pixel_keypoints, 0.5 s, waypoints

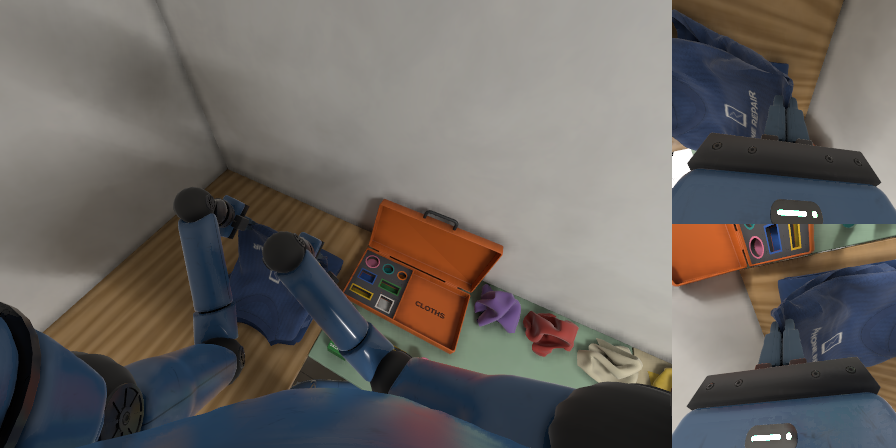R -54 88 712, 19 17 97, -44 90 -7, 7. L -251 -1 776, 18 17 97, 44 -89 8, 6. Base. Head 3 54. Camera 1687, 0 -58 -81

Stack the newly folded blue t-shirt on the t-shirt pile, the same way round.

R497517773500541720497547713 L435474750444501703441506696 B500500500 E500500
